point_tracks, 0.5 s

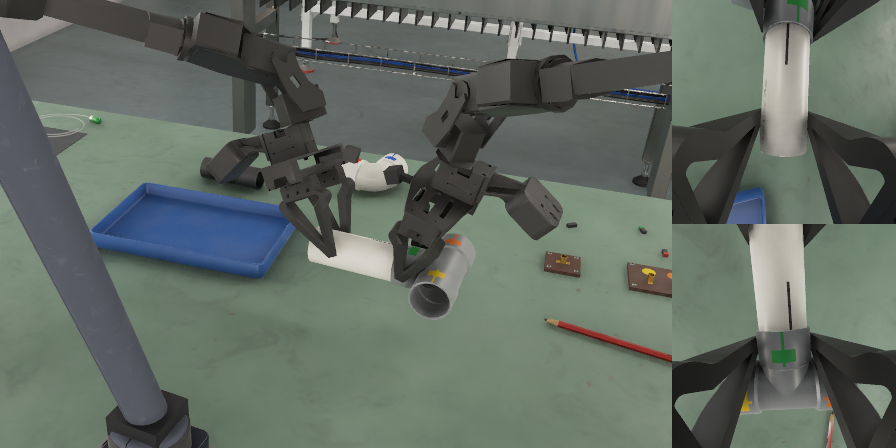R 81 41 842, -26 78 57, 39 -45 80, 44. L -3 21 872, 31 95 9, -36 21 -91, 39. Camera 1376, 5 -87 -49
0: (449.7, 169.0, 0.774)
1: (401.5, 276.9, 0.817)
2: (420.5, 247.2, 0.868)
10: (298.6, 137.4, 0.861)
11: (322.3, 248.2, 0.846)
12: (342.0, 235.8, 0.899)

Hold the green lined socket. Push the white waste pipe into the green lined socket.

0: (451.0, 168.8, 0.774)
1: (404.6, 274.2, 0.821)
2: (420.5, 249.1, 0.864)
10: (294.1, 141.1, 0.843)
11: (326.0, 251.3, 0.851)
12: (342.9, 233.7, 0.892)
